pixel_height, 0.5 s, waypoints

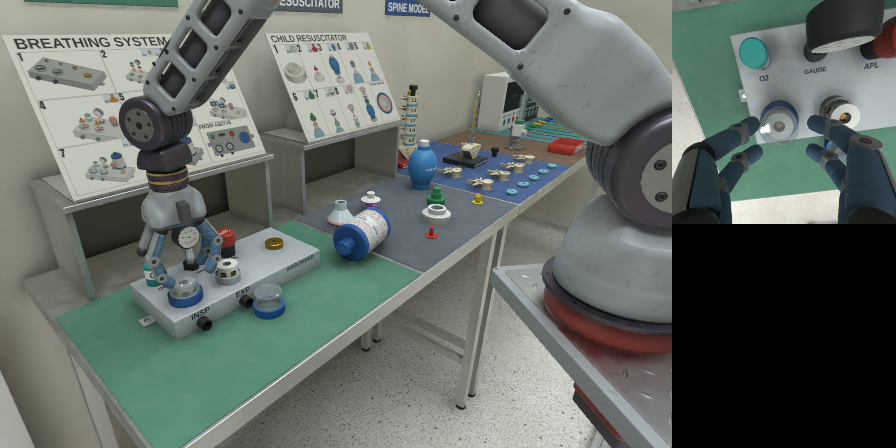R -259 369 618, 1 100 1, 76 -1 65, 52, tips 19 -34 146, 18 34 147, -18 34 147, -18 -34 147. Base. Camera 472, 0 42 91, 100 0 0

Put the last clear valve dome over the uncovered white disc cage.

R206258116499393499502t500500500i500501500m500501500r500499500 B500500500
